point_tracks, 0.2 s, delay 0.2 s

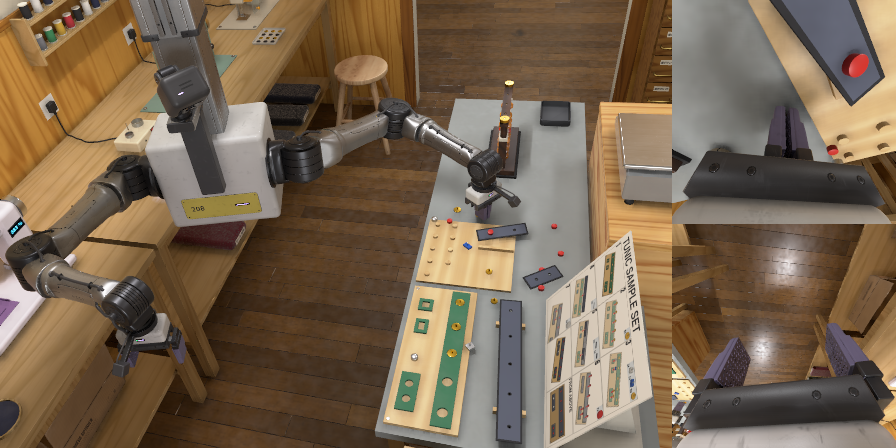R -377 275 1280, 12 74 66, -99 10 8, 94. L 432 -32 1791, 12 74 66, -81 46 -36, 3. Base. Camera 1243, -12 -74 -66
0: (136.7, 317.6, 1.201)
1: (182.4, 351.6, 1.276)
2: (129.8, 355.9, 1.285)
10: (483.2, 180.0, 1.711)
11: (478.7, 213.8, 1.787)
12: (484.4, 210.3, 1.795)
base: (0.000, 0.000, 0.000)

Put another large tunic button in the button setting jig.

0: (136.8, 317.5, 1.201)
1: (182.5, 351.5, 1.276)
2: (130.0, 355.9, 1.285)
10: (483.3, 169.3, 1.672)
11: (479.1, 204.0, 1.748)
12: (484.1, 201.0, 1.755)
